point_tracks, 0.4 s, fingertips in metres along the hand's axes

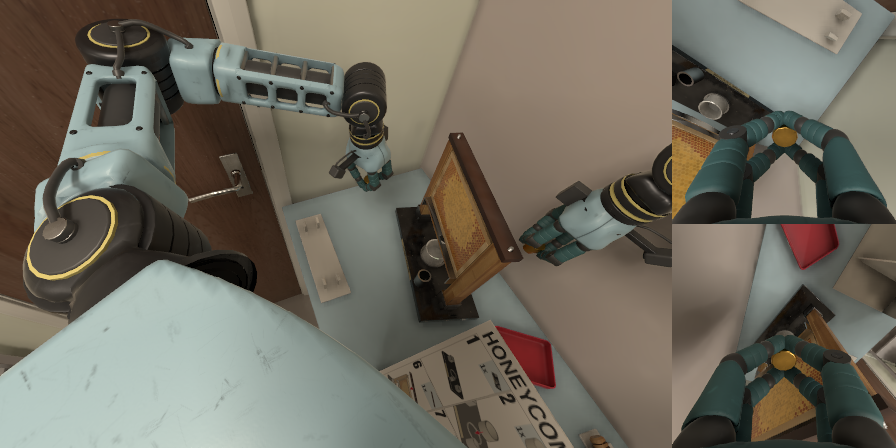R 346 34 458, -12 42 90, -74 57 -37, 0, tips 19 -5 130, 19 6 131, -19 6 130, -19 -6 130. L 76 -99 596, 15 42 89, -67 -62 41, 0, tips 19 5 130, 19 -6 131, -19 -5 131, -19 6 131. Base. Camera 1520, 0 -55 -84
0: (609.8, 209.8, 0.350)
1: (539.4, 239.2, 0.461)
2: (534.1, 246.2, 0.454)
3 thumb: (0.019, -0.005, 0.130)
4 index: (0.019, 0.006, 0.131)
5 middle: (-0.019, 0.006, 0.130)
6 ring: (-0.019, -0.006, 0.130)
10: (366.4, 141.6, 0.489)
11: (365.8, 176.3, 0.600)
12: (372.3, 181.3, 0.592)
13 thumb: (0.019, 0.005, 0.130)
14 index: (0.019, -0.006, 0.131)
15 middle: (-0.019, -0.005, 0.131)
16 ring: (-0.019, 0.006, 0.131)
base: (0.000, 0.000, 0.000)

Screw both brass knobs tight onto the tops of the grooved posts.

0: (658.4, 165.0, 0.281)
1: (561.0, 216.3, 0.389)
2: (560.6, 226.8, 0.380)
3 thumb: (0.019, 0.007, 0.125)
4 index: (0.019, -0.012, 0.121)
5 middle: (-0.019, -0.012, 0.121)
6 ring: (-0.019, 0.012, 0.121)
10: (403.7, 101.7, 0.426)
11: (398.8, 151.4, 0.534)
12: (403.6, 158.0, 0.523)
13 thumb: (0.019, -0.007, 0.124)
14 index: (0.019, 0.015, 0.120)
15 middle: (-0.019, 0.014, 0.119)
16 ring: (-0.019, -0.012, 0.120)
